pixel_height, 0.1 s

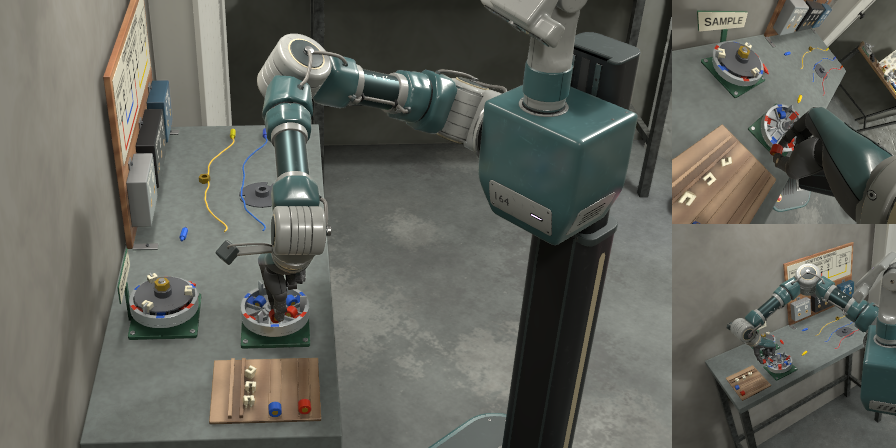R -87 965 1206, 3 100 -9, -30 9 95, 3, tips 15 33 124, 16 58 125, 6 44 66, -9 40 58, -21 41 53. Base. Camera 1063, 0 55 83, 100 -1 0

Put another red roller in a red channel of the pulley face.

R263287106495482498497t501513496i502487496m500500498r499500499l500501498 B500500500
